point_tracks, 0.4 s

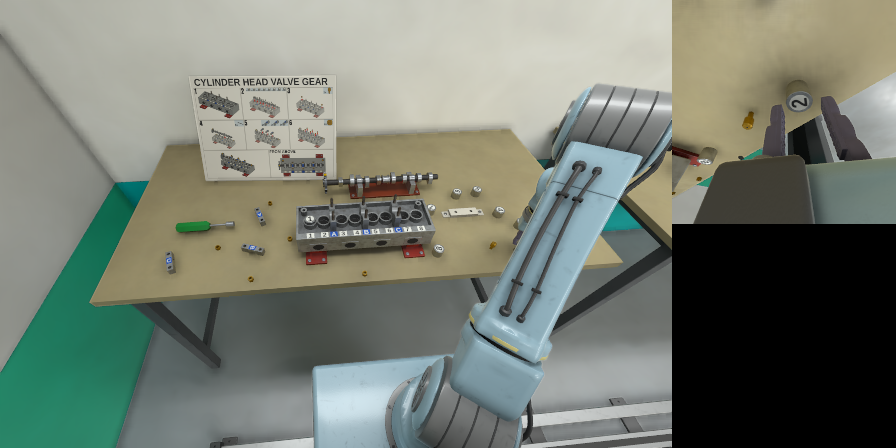R 496 45 785, 0 65 76, 89 34 -29, 37. Base. Camera 672, 0 -64 -76
0: (542.5, 209.5, 0.693)
1: (506.9, 236.0, 0.793)
2: (529.6, 243.6, 0.776)
base: (0.000, 0.000, 0.000)

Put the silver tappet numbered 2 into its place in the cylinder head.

0: (540.3, 213.2, 0.703)
1: (508.4, 240.0, 0.800)
2: (524.6, 245.4, 0.788)
